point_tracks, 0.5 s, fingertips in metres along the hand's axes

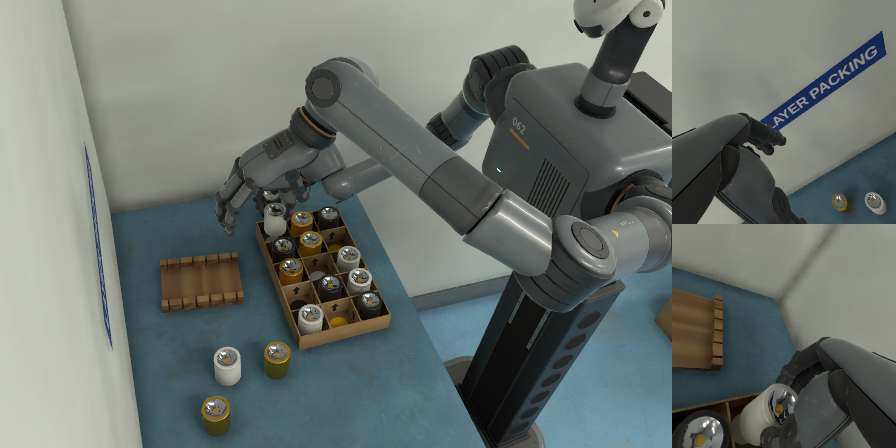R -145 -32 1508, -10 69 72, -90 -36 23, 45, tips 17 15 123, 26 76 125, 6 77 125, -14 43 56. L -105 -30 926, -9 69 72, 91 -23 34, 96, tips 17 13 122, 29 -106 123, 6 -107 125, -18 -107 121. Base. Camera 1186, 9 -69 -71
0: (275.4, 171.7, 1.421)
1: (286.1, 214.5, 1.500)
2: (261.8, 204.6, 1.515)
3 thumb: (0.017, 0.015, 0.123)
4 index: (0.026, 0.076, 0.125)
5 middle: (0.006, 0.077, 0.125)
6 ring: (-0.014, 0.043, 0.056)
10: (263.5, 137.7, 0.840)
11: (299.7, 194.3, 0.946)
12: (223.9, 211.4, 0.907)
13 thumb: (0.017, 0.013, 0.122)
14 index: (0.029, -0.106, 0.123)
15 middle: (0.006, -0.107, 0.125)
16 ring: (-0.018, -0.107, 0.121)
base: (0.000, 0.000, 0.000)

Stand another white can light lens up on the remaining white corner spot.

0: (274.8, 186.4, 1.454)
1: (282.5, 226.6, 1.534)
2: (264.0, 218.9, 1.545)
3 thumb: (0.019, 0.036, 0.119)
4 index: (0.025, 0.066, 0.123)
5 middle: (0.006, 0.066, 0.122)
6 ring: (-0.013, 0.043, 0.056)
10: (263.4, 137.6, 0.841)
11: (299.6, 194.2, 0.946)
12: (223.7, 211.3, 0.907)
